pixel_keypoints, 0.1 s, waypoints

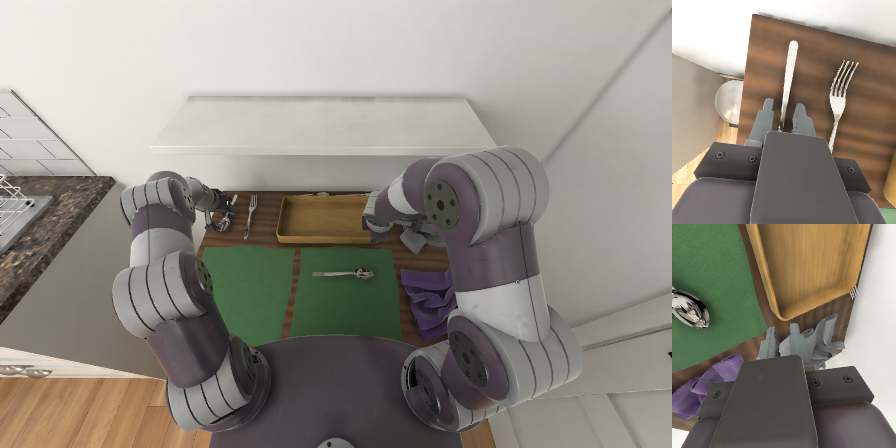R 129 19 736, 15 23 96, 1 -97 23, 18. L -395 -49 888, 0 18 98, 100 1 0, 30. Base. Head 0 52. Camera 695, 0 -61 -79

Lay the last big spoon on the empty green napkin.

R543493499 L375466505398479505384479504 B500500500 E503499
